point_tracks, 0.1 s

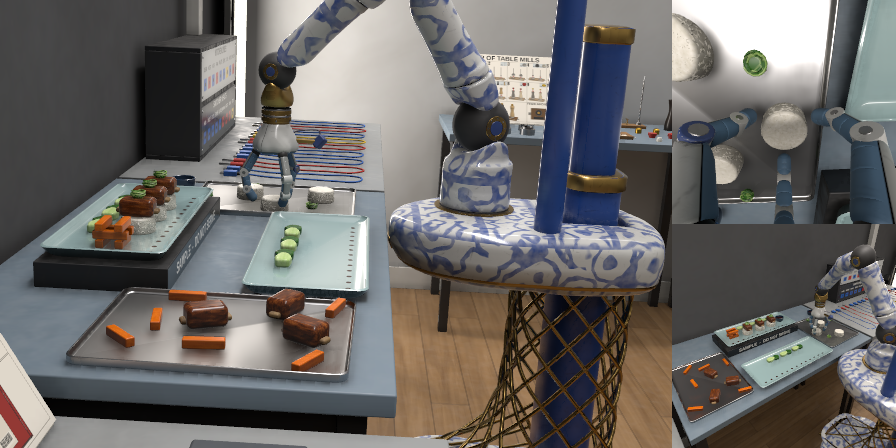R -125 -58 1827, -4 97 25, -56 18 -81, 70, tips 0 -43 146, 37 21 146, -37 22 147. Base. Camera 450, 5 -97 -26
0: (274.9, 135.8, 1.797)
1: (286.7, 191.1, 1.863)
2: (259.4, 197.8, 1.791)
3: (0.000, -0.043, 0.146)
4: (0.037, 0.021, 0.146)
5: (-0.037, 0.022, 0.147)
base: (0.000, 0.000, 0.000)

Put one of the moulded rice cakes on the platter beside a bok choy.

0: (274.9, 136.9, 1.798)
1: (286.7, 192.1, 1.864)
2: (259.3, 198.9, 1.791)
4: (0.038, 0.021, 0.146)
